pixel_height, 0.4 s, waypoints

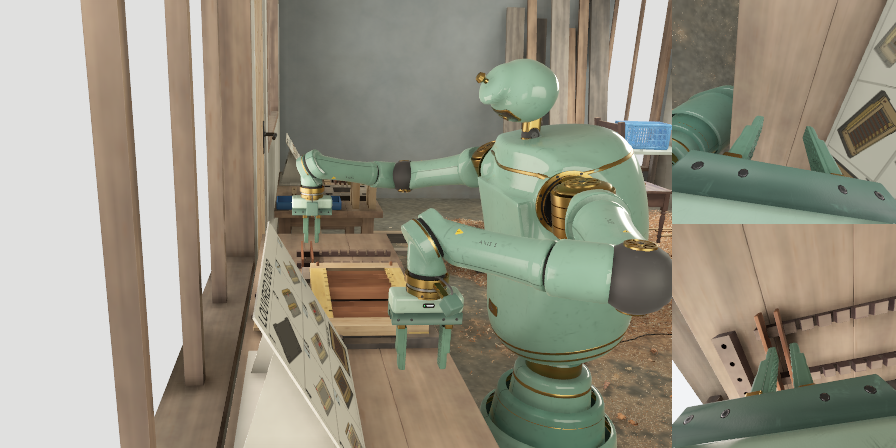R -60 492 1615, 0 100 0, 100 0 7, 18. L 149 469 868, 0 100 0, -100 0 -7, 56. Base. Camera 553, 1 27 96, 100 -2 0

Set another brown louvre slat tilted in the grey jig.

R311244039 L421359084500500500500 B500500500
